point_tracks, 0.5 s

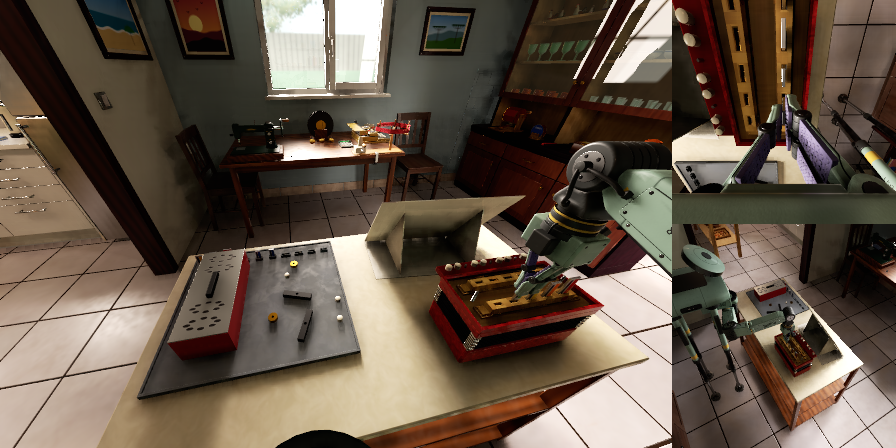R 382 122 450, 0 82 58, 18 57 -80, 3. Base. Camera 571, 0 -82 -58
0: (559.9, 237.4, 0.381)
1: (520.3, 279.5, 0.459)
2: (530.2, 288.4, 0.441)
base: (0.000, 0.000, 0.000)

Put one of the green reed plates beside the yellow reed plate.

0: (557.4, 241.8, 0.387)
1: (519.4, 283.2, 0.464)
2: (527.8, 291.0, 0.448)
